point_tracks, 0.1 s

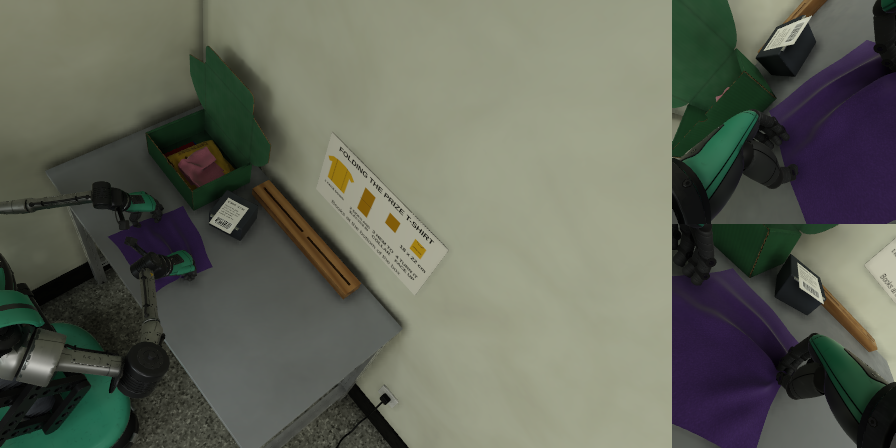R -478 148 1636, -19 53 83, 69 -53 49, 0, tips 16 46 122, 21 57 125, 5 55 124, -12 52 122, -28 53 109. L -599 -8 1701, -19 52 83, -82 38 -43, 40, tips 15 -19 124, 21 -74 126, 4 -74 125, -13 -74 122, -28 -77 109. Base. Camera 1534, 19 -53 -82
0: (176.0, 252.5, 1.537)
1: (175.5, 273.3, 1.631)
2: (180.9, 269.5, 1.641)
3: (0.016, 0.046, 0.122)
4: (0.021, 0.057, 0.125)
5: (0.005, 0.055, 0.124)
6: (-0.012, 0.052, 0.122)
7: (-0.028, 0.053, 0.109)
10: (142.3, 199.7, 1.601)
11: (137.1, 224.2, 1.689)
12: (155.4, 217.0, 1.714)
13: (0.015, -0.019, 0.124)
14: (0.021, -0.074, 0.126)
15: (0.004, -0.074, 0.125)
16: (-0.013, -0.074, 0.122)
17: (-0.028, -0.077, 0.109)
base: (0.000, 0.000, 0.000)

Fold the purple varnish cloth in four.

0: (176.0, 252.5, 1.537)
1: (175.5, 273.4, 1.632)
2: (181.0, 269.5, 1.642)
3: (0.019, 0.069, 0.109)
4: (0.020, 0.039, 0.117)
5: (0.005, 0.049, 0.121)
7: (-0.028, 0.054, 0.109)
10: (142.6, 201.1, 1.608)
11: (137.4, 225.5, 1.695)
12: (155.6, 218.3, 1.721)
13: (0.015, -0.020, 0.124)
14: (0.021, -0.073, 0.126)
